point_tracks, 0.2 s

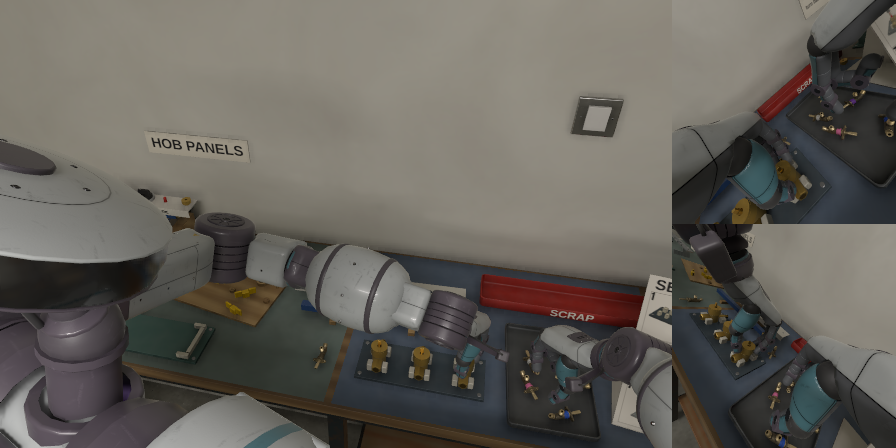R 398 294 1028, -5 75 66, -19 -66 73, 28, tips 21 24 153, 22 91 155, 9 54 93. L 268 282 1116, 2 80 60, -48 54 -69, 29, tips 22 -33 154, 34 -82 155, 9 -83 155. Base. Camera 954, -3 -81 -59
0: (566.5, 340.1, 0.948)
1: (551.3, 389.6, 1.010)
2: (539.3, 367.6, 1.045)
3: (0.021, 0.024, 0.153)
4: (0.022, 0.091, 0.155)
5: (0.009, 0.054, 0.093)
10: (472.7, 319.8, 1.044)
11: (461.3, 368.9, 1.099)
12: (468.9, 351.8, 1.133)
13: (0.022, -0.033, 0.154)
14: (0.034, -0.082, 0.155)
15: (0.009, -0.083, 0.155)
base: (0.000, 0.000, 0.000)

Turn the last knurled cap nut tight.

0: (566.3, 340.1, 0.948)
1: (551.0, 389.5, 1.010)
2: (539.2, 367.8, 1.045)
3: (0.021, 0.025, 0.153)
5: (0.009, 0.055, 0.093)
10: (470.9, 319.5, 1.044)
11: (457.7, 363.7, 1.109)
12: (469.9, 356.0, 1.124)
13: (0.023, -0.041, 0.152)
14: (0.033, -0.078, 0.154)
15: (0.009, -0.079, 0.154)
